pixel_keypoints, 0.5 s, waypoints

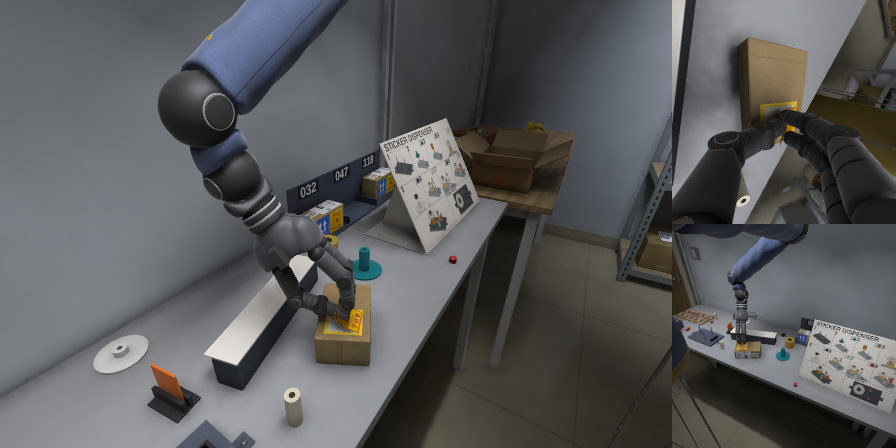R 0 134 547, 55 77 31, 83 -46 -32, 0, tips 0 -10 177, 15 9 178, -15 10 178. Base. Camera 458, -3 -89 -45

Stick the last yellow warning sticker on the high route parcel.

R465532490494622499511613494t500491499i500506500m500505500 B500500500
